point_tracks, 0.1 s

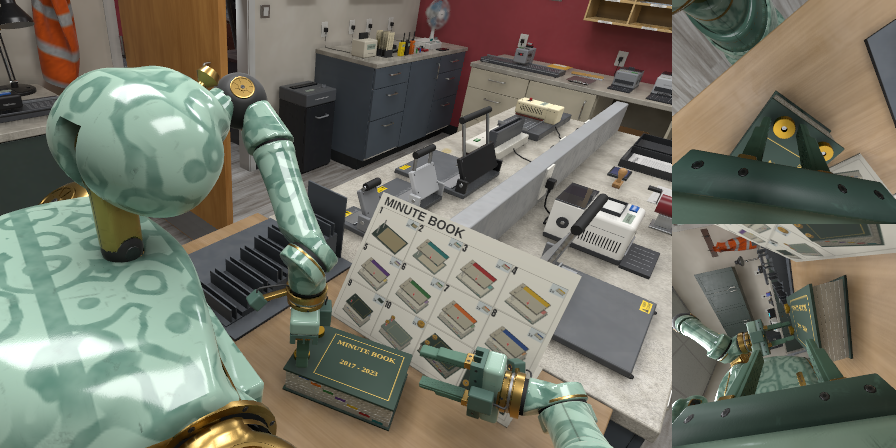R 156 244 785, -89 -16 44, 7 89 45, 60. L -61 233 847, -9 86 51, -3 -51 86, 37. Base. Camera 715, 8 -86 -51
0: (500.5, 389.1, 0.733)
1: (427.4, 348.9, 0.767)
2: (426.3, 384.2, 0.803)
10: (304.9, 299.6, 0.786)
11: (302.0, 338.9, 0.872)
12: (301.0, 362.2, 0.823)
base: (0.000, 0.000, 0.000)

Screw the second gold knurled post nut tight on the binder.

0: (500.4, 389.0, 0.733)
1: (427.3, 348.8, 0.767)
2: (426.2, 384.0, 0.803)
10: (305.0, 299.7, 0.787)
11: (294.2, 340.1, 0.868)
12: (309.2, 360.8, 0.828)
